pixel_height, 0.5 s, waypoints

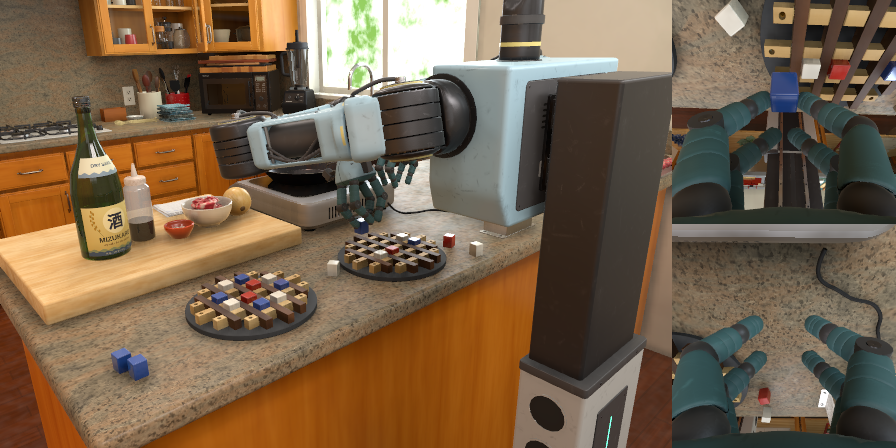R 154 349 1391, 0 100 0, 74 0 67, 34, tips 19 -25 131, 19 25 131, -19 25 131, -19 -25 131. L 57 346 1055, 25 93 -26, 72 0 69, 18, tips 18 17 131, 19 -17 131, -19 -10 129, -19 11 129. Base. Camera 469, -1 32 95, 100 2 0

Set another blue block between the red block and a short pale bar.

R396179119500500500501t500500500i500500500m500499499r500500500 L410238073500503499485t500493498i500511497m500503499r500497499 B500500500
